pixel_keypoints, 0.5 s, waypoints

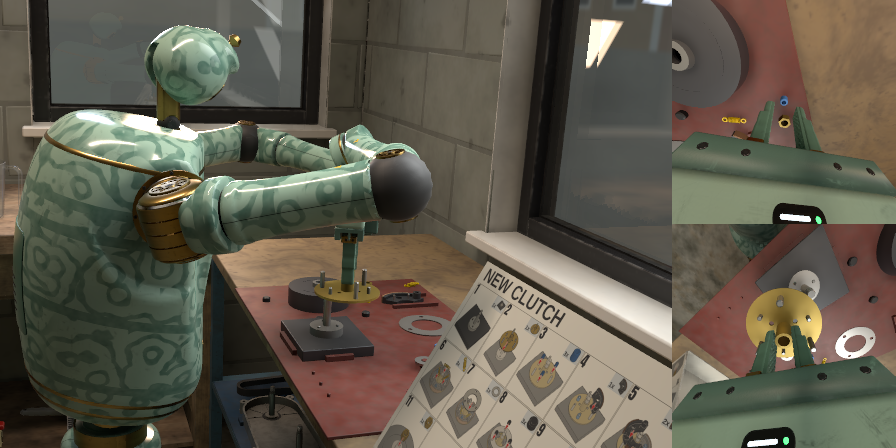R 21 85 1398, -5 97 24, 8 -23 97, 21. L 31 92 1785, -5 97 25, 21 -23 95, 28. Base. Camera 571, 5 -97 -24

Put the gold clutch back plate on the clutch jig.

R496465536492568540494560531 L516482500 B500500500
